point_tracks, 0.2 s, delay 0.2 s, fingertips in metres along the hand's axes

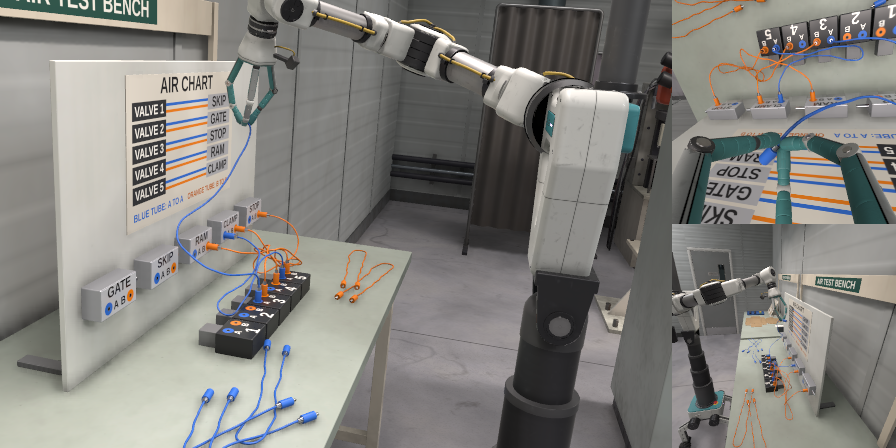R -201 -228 1421, -24 80 55, -79 17 -59, 2, tips 0 -11 199, 0 1 199, -8 4 199. Base. Camera 607, 7 -96 -26
0: (253.6, 69.8, 1.355)
1: (248.4, 119.8, 1.428)
2: (239.9, 120.5, 1.415)
3 thumb: (0.000, -0.011, 0.199)
4 index: (0.000, 0.001, 0.199)
5 middle: (-0.008, 0.004, 0.199)
base: (0.000, 0.000, 0.000)

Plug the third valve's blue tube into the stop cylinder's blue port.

0: (266.6, 55.4, 1.462)
1: (260.0, 101.8, 1.536)
2: (253.3, 102.9, 1.523)
3 thumb: (0.000, -0.005, 0.197)
4 index: (-0.007, -0.004, 0.195)
5 middle: (-0.001, 0.001, 0.196)
